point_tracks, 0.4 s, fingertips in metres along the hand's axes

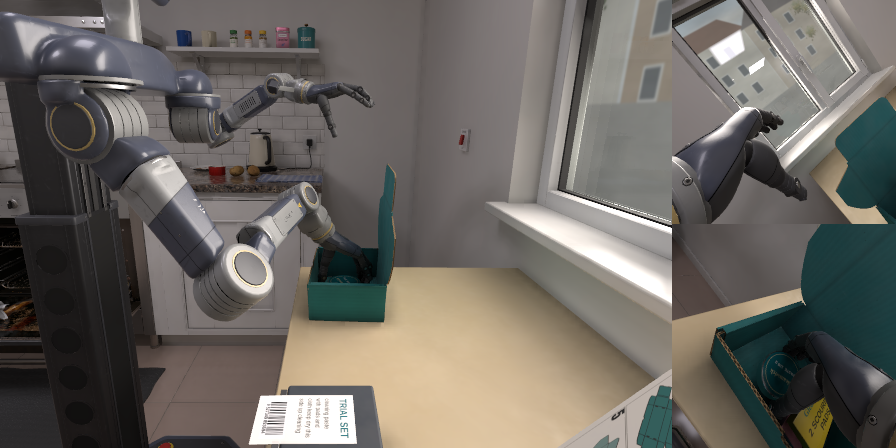R 15 136 968, -1 96 26, 92 -9 38, 90, tips 15 -6 124, 21 99 125, 4 99 126, -12 100 122, -28 99 105. L 37 -272 1032, 58 82 -6, -70 53 47, 96, tips 15 12 123, 21 -106 124, 4 -107 125, -13 -107 121, -28 -101 104. Base. Camera 1231, 1 -97 -26
0: (342.3, 231.9, 0.937)
1: (320.2, 282.9, 0.947)
2: (361.7, 276.2, 0.989)
3 thumb: (0.015, -0.006, 0.124)
4 index: (0.021, 0.099, 0.125)
5 middle: (0.004, 0.099, 0.126)
6 ring: (-0.012, 0.100, 0.122)
7 little: (-0.028, 0.099, 0.105)
10: (322.5, 80.4, 1.038)
11: (333.5, 131.9, 1.059)
12: (366.0, 102.3, 1.004)
13 thumb: (0.015, 0.012, 0.123)
14 index: (0.021, -0.106, 0.124)
15 middle: (0.004, -0.107, 0.125)
16 ring: (-0.013, -0.107, 0.121)
17 little: (-0.028, -0.101, 0.104)
base: (0.000, 0.000, 0.000)

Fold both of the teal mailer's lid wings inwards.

0: (342.9, 200.7, 0.917)
1: (320.4, 253.1, 0.928)
2: (362.6, 247.6, 0.970)
7 little: (-0.028, 0.100, 0.105)
10: (322.4, 80.4, 1.038)
11: (333.5, 131.8, 1.059)
12: (365.9, 102.2, 1.004)
17 little: (-0.028, -0.105, 0.102)
